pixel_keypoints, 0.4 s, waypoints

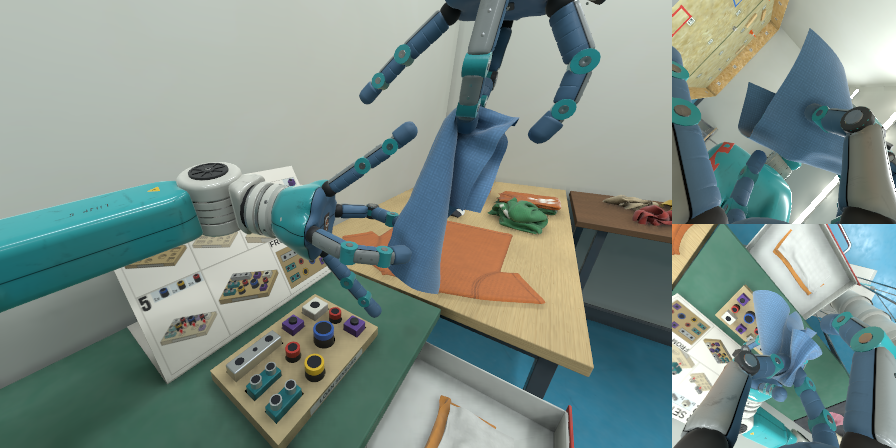R 113 -88 217, -9 91 40, -55 29 -79, 0, tips 0 -1 120, 50 0 123, 0 11 121, -98 0 107. L 62 12 250, 95 20 -25, 31 -36 88, 54, tips 0 34 123, 96 0 109, 0 -34 123, -95 0 110. Base. Head 0 22. Camera 1162, 0 -93 -38

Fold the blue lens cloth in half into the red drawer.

R686098499t500507495i500500500m500489495r500500499 L452483498565500481559539520t500490502i500500500m500506502r499500499 E500501
